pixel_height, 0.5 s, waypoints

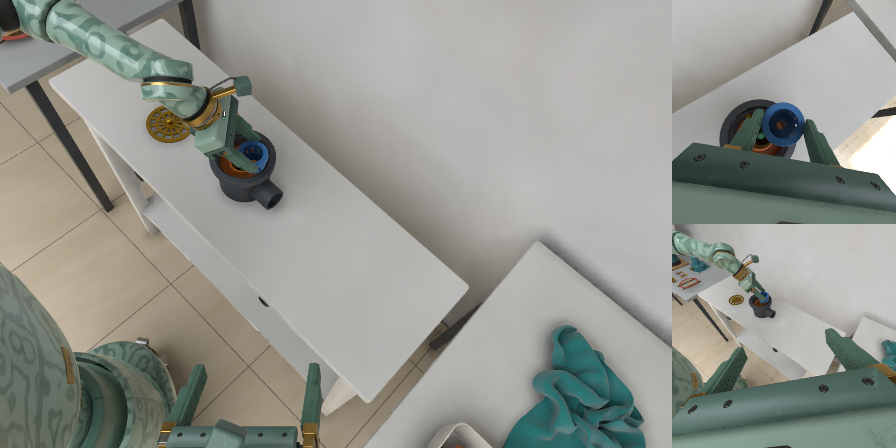R -22 528 81, 12 53 84, 98 -21 -1, 110. L -69 772 525, 57 82 0, -1 0 -100, 56. Camera 930, 10 89 44, 99 -12 0

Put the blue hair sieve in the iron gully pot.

R254378402500500500500 L239138153500499500490
